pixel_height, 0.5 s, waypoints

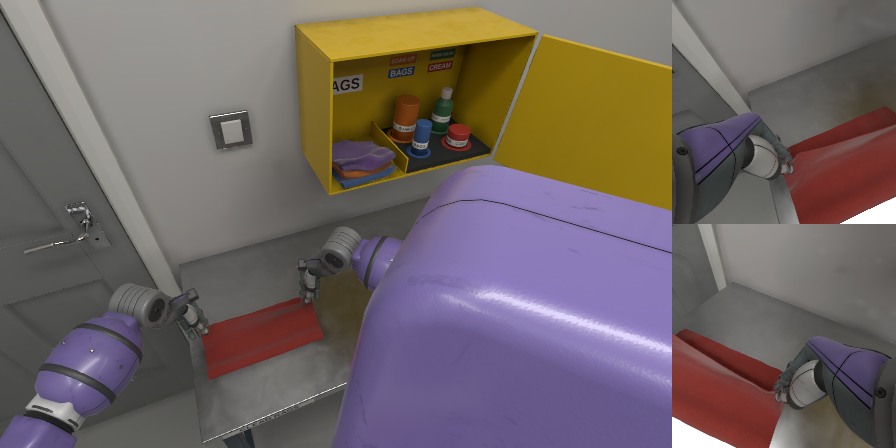R -57 756 504, -15 92 -36, -36 29 88, 0, tips 15 41 124, 22 50 126, 6 49 125, -13 47 122. L -290 756 413, 36 92 -16, 36 -30 -88, 0, tips 17 -45 124, 22 -56 127, 4 -47 125, -13 -47 121. Base. Camera 824, 1 70 71, 100 -2 0

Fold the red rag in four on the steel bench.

R303296040494499493500t506539477i496474486m499487493r500501500 L204327041492501500500t504461476i497528486m501512493 B500500500
